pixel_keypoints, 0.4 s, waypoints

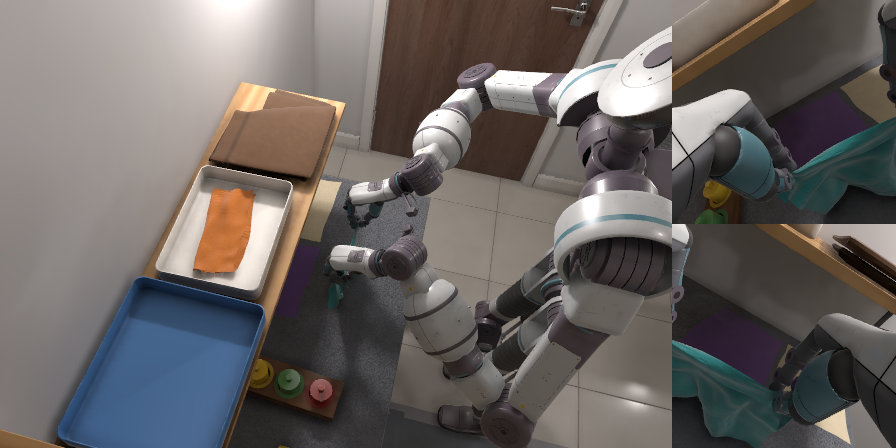R 61 -9 1634, -18 60 78, -96 -29 0, 0, tips 22 49 153, 33 64 155, 6 61 154. L 17 133 1530, -15 48 86, 96 29 1, 0, tips 19 -47 154, 29 -63 155, 5 -62 154. Base. Camera 1522, 4 -58 -82

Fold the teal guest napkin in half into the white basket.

R541463508537506507530502508t504531486i495481491m501491495 L525554508523587506516584507t506468486i500522490m501509495 B500500500
